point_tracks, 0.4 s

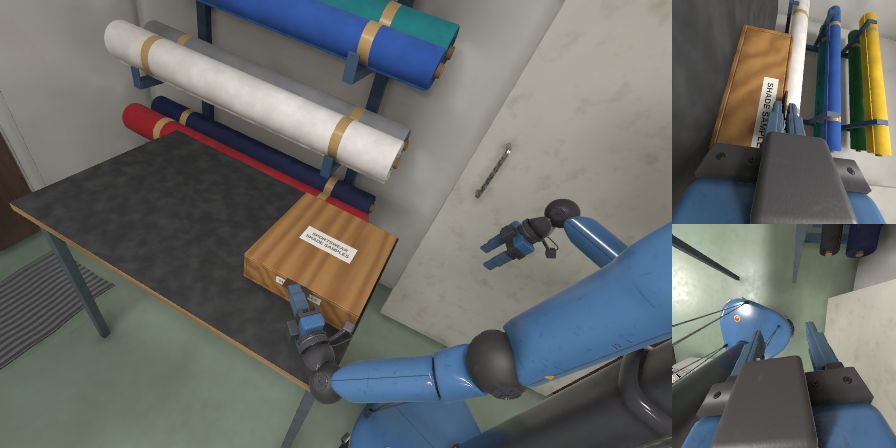R 454 97 959, -55 56 63, 21 -64 74, 60. L -101 164 780, -38 -69 61, 23 -71 -66, 8. Base. Camera 753, 22 -71 -67
0: (524.0, 234.1, 0.884)
1: (489.2, 265.4, 0.930)
2: (485.3, 246.3, 0.989)
10: (310.0, 335.4, 0.706)
11: (294.4, 287.1, 0.771)
12: (292.7, 293.9, 0.790)
base: (0.000, 0.000, 0.000)

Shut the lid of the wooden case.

0: (523.9, 234.0, 0.885)
1: (489.2, 265.3, 0.930)
2: (485.3, 246.3, 0.990)
10: (309.6, 335.6, 0.713)
11: (294.2, 287.7, 0.777)
12: (292.7, 293.9, 0.795)
base: (0.000, 0.000, -0.001)
